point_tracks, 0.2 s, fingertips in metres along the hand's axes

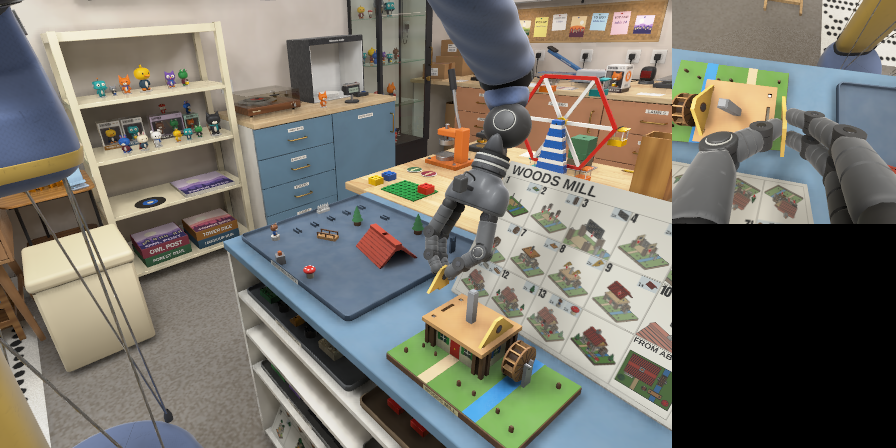R 201 75 761, -35 93 13, -62 -34 71, 0, tips 0 -11 176, 15 10 178, -15 10 178. Camera 544, -7 -90 -43
0: (473.1, 202.6, 0.745)
1: (451.2, 267.2, 0.754)
2: (442.2, 262.7, 0.768)
3 thumb: (0.000, -0.011, 0.176)
4 index: (0.015, 0.010, 0.178)
5 middle: (-0.015, 0.010, 0.178)

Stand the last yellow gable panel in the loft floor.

0: (481.5, 213.8, 0.721)
1: (457.4, 279.8, 0.731)
2: (448.4, 274.7, 0.746)
3 thumb: (0.000, 0.008, 0.166)
4 index: (0.015, -0.005, 0.171)
5 middle: (-0.015, -0.005, 0.171)
